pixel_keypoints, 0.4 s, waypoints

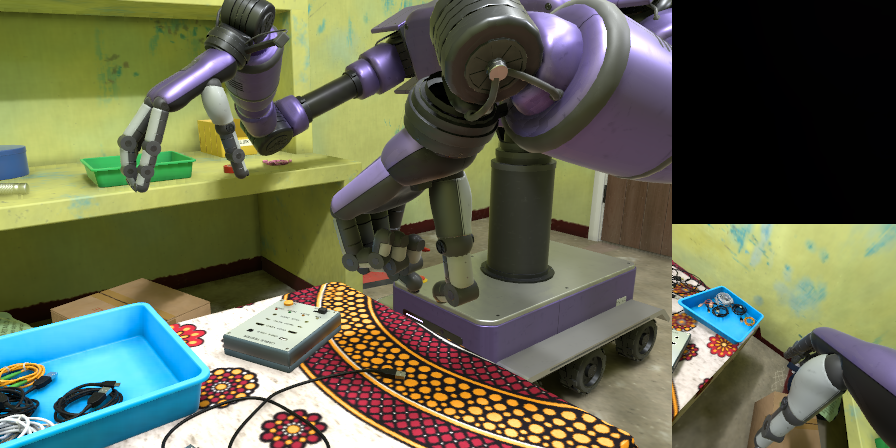R -279 -98 1029, 2 96 26, -83 16 -53, 168, tips 26 -18 216, 37 182 218, 7 183 219, -22 184 213, -49 181 180. L 117 92 682, 17 94 28, 56 14 -82, 13, tips 29 -54 196, 30 -110 198, 11 -76 130, -18 -70 116, -38 -69 105. Camera 393, -2 -96 -26

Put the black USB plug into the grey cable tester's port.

R351330500401416500307433500i500500500m500500500r500500500l500500500 L546510535565643526558632526t500499500i500501500m500500500r500500500l500500500
